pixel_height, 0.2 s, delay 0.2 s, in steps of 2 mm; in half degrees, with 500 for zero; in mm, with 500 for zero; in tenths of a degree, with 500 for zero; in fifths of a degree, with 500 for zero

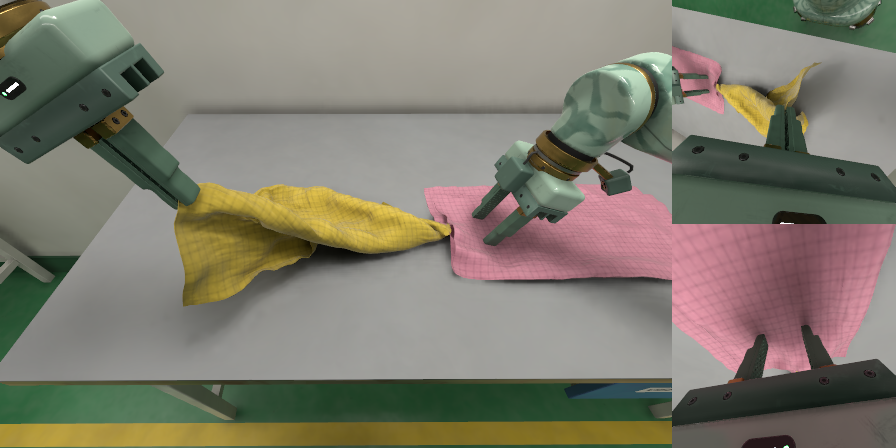R 245 330 296, -28 96 0, -1 0 -100, 46. L -140 161 185, 42 91 0, -91 42 0, 2. Base. Head 0 48. Camera 489, 0 74 67, 100 0 0

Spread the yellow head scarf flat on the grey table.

R486225079500500500500 L172194163500500499503 B500500500 E500500
